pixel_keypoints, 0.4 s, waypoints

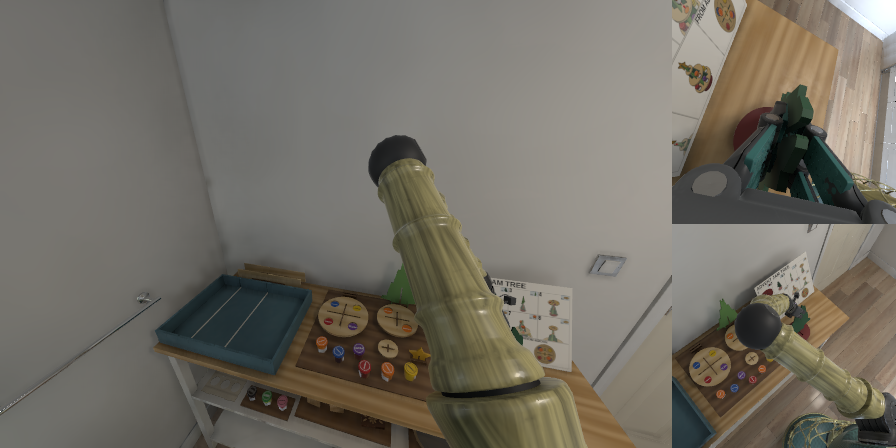R 537 380 704, 47 88 6, -23 18 -96, 6. Camera 828, 0 -92 -40

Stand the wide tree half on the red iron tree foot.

R652632507667677501670683514
